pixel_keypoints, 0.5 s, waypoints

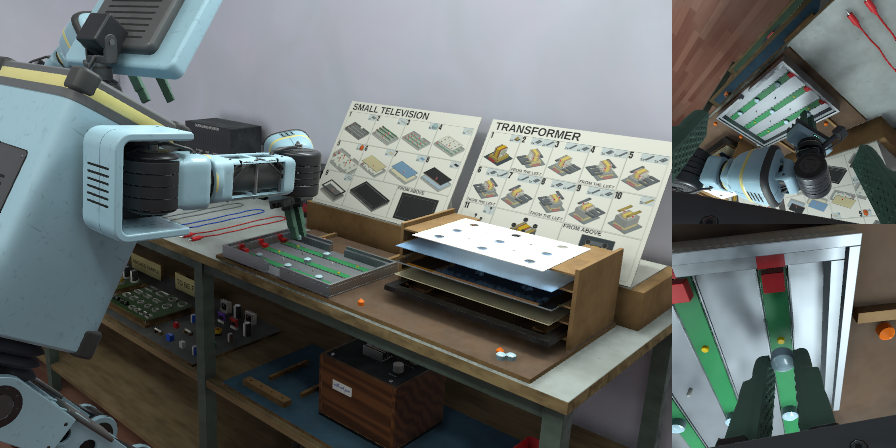R -93 22 1734, 20 97 11, 60 -21 78, 16. L -420 -298 1651, 42 91 6, 24 -18 95, 110. Base. Camera 1353, 3 -96 -28

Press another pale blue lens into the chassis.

R453452503459524504466521501 L300239500 B500500500
